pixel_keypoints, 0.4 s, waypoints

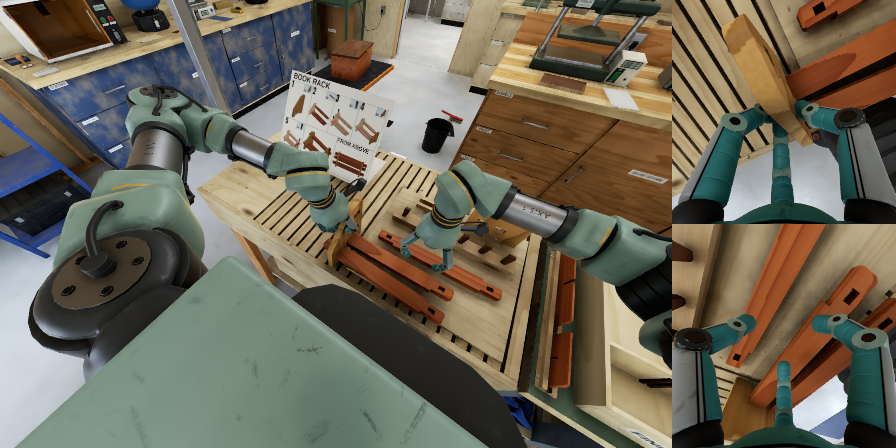R 231 76 593, 4 59 80, -55 68 -48, 68, tips 0 -42 146, 36 21 146, -37 21 147. L 13 7 612, 27 42 87, 83 35 -43, 8, tips 0 20 146, 7 -6 144, -3 -6 145. Base. Camera 613, 0 -59 -81

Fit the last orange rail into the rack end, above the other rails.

R624503506608526503598560509t500500500i500500500m501499500 L489471510511508500496499516t500471482i469519469m530522468 B500500500
